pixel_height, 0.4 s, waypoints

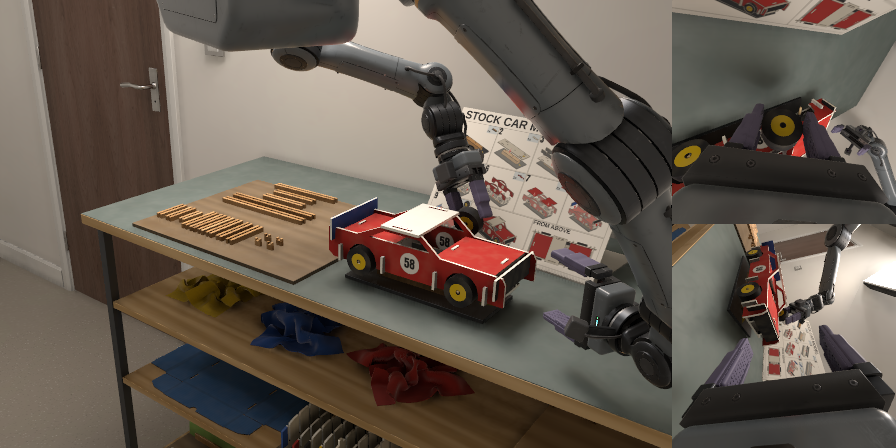R 339 480 965, -40 0 91, 0 -100 0, 94. L 271 496 1305, 27 81 -52, 54 -57 -61, 55. Base. Camera 610, 0 37 93, 100 0 0

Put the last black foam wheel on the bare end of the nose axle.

R558286130 L490222115481498518492 B500500500
